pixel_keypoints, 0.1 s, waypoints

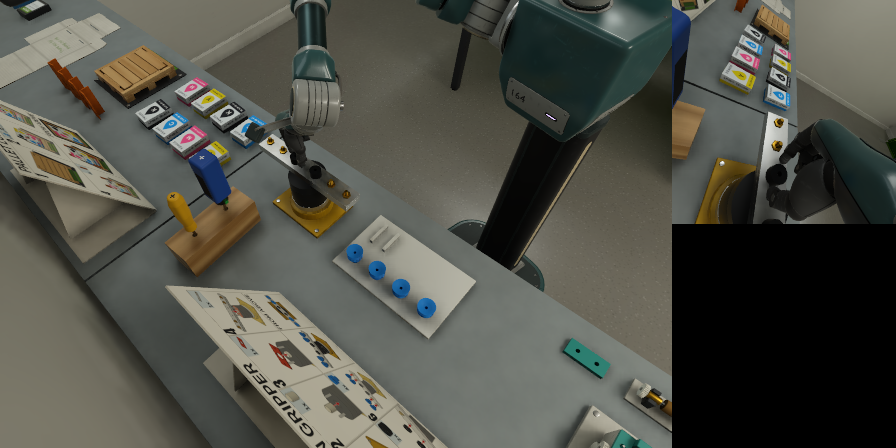R -83 -145 856, 6 57 82, -47 -71 53, 18, tips 15 24 124, 15 70 126, 6 43 74, -10 40 66, -21 39 59. Base. Camera 765, -6 -57 -82

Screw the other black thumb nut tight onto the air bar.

R450326499468402502452390497t500500500i500500500m500500500r500500500l500500500 B500500500
